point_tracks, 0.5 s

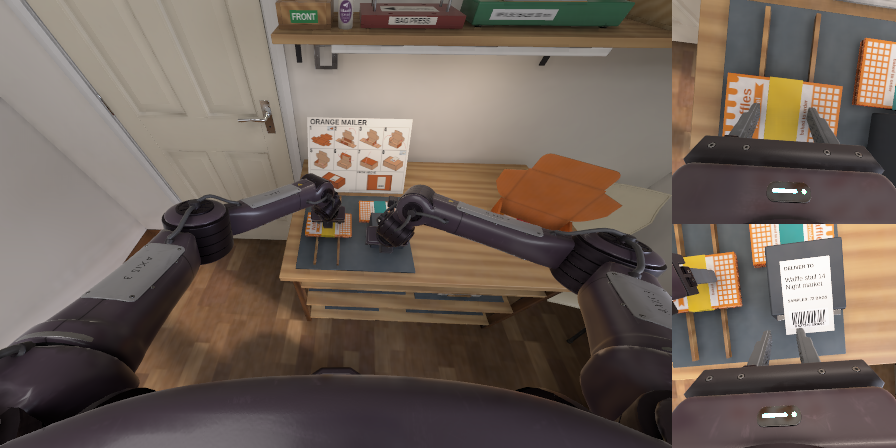R 141 55 715, 2 22 98, 100 5 -3, 35. L -26 -12 847, 0 21 98, 100 1 -1, 68. Base. Head 0 52. Camera 706, 0 -62 -79
0: (386.9, 234.0, 0.598)
1: (370.6, 239.9, 0.716)
2: (387.9, 240.8, 0.714)
10: (327.0, 211.6, 0.730)
11: (339.8, 219.9, 0.847)
12: (316.6, 219.7, 0.848)
base: (0.000, 0.000, 0.000)
head: (-0.001, 0.900)

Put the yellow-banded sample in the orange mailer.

0: (386.8, 234.1, 0.597)
1: (370.5, 240.0, 0.715)
2: (387.8, 240.8, 0.713)
10: (326.3, 224.1, 0.701)
11: (339.7, 231.0, 0.818)
12: (315.6, 230.7, 0.818)
